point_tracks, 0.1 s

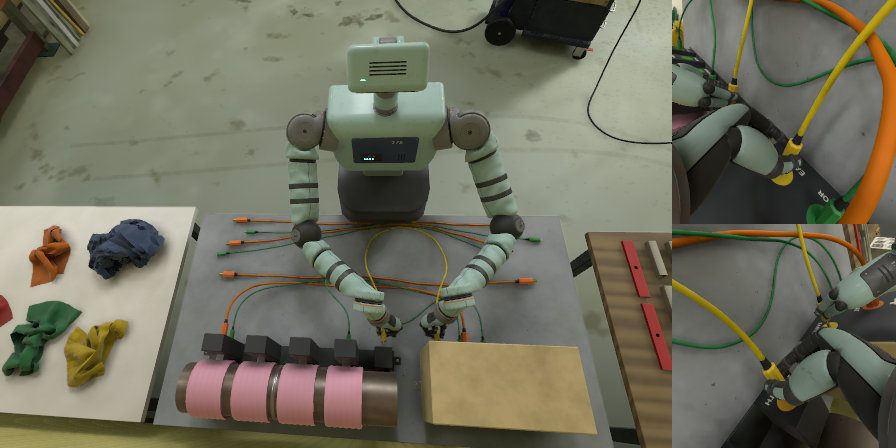R 147 332 1113, -20 69 70, 98 17 10, 5, tips 15 26 104, 14 49 105, 6 38 54. L 300 331 1097, 39 77 51, 89 -16 -44, 4, tips 13 -28 104, 13 -52 105, 5 -38 54. Base. Camera 2059, -9 -45 -89
0: (396.1, 312.4, 1.029)
1: (379.6, 332.6, 1.111)
2: (387.7, 333.8, 1.114)
3: (0.015, 0.026, 0.104)
4: (0.014, 0.049, 0.105)
5: (0.006, 0.038, 0.054)
10: (425.4, 308.1, 1.036)
11: (440.0, 334.4, 1.092)
12: (431.9, 334.6, 1.102)
13: (0.013, -0.028, 0.104)
14: (0.013, -0.052, 0.105)
15: (0.005, -0.038, 0.054)
base: (0.000, 0.000, 0.000)

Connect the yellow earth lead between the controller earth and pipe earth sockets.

0: (396.0, 313.1, 1.029)
1: (380.3, 333.5, 1.111)
2: (386.7, 334.4, 1.113)
3: (0.014, 0.041, 0.099)
4: (0.016, 0.034, 0.099)
5: (0.005, 0.038, 0.053)
10: (425.6, 309.2, 1.036)
11: (439.7, 335.5, 1.092)
12: (432.7, 335.7, 1.101)
13: (0.013, -0.043, 0.099)
14: (0.016, -0.037, 0.100)
